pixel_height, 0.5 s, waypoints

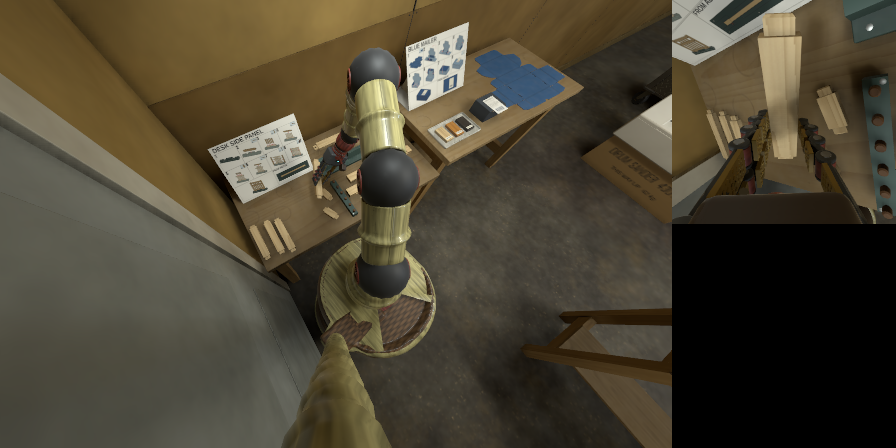R -76 909 613, -50 84 -23, 80 54 25, 33. Base. Camera 1041, 0 92 39, 100 0 0

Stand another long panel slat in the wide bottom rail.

R343149184562518526491 B500500500
